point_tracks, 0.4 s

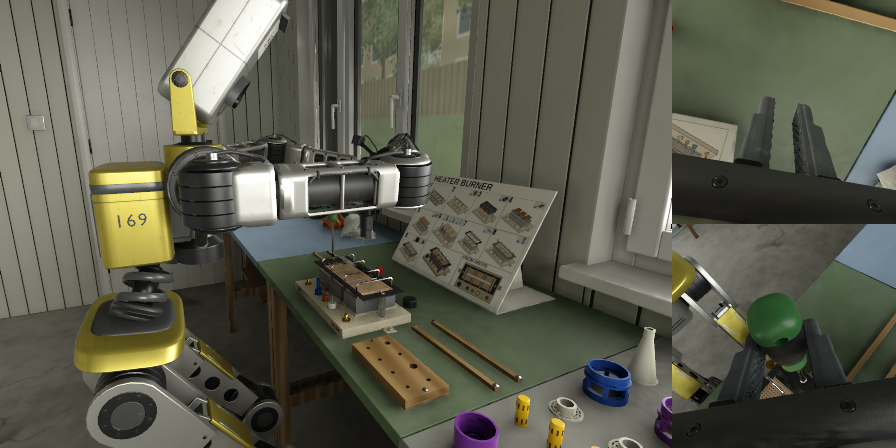R -6 -64 980, -77 53 35, 27 -23 94, 33. L 94 32 1221, 1 97 23, -42 -20 88, 17. Base. Camera 398, -1 -97 -23
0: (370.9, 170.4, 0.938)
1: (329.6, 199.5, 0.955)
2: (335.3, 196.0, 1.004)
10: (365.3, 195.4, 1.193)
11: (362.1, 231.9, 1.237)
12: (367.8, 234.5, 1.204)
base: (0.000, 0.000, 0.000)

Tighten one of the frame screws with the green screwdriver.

0: (367.7, 172.6, 0.916)
1: (330.6, 199.5, 0.972)
2: (334.7, 198.3, 0.989)
10: (365.4, 195.2, 1.193)
11: (362.2, 231.7, 1.237)
12: (368.0, 234.4, 1.205)
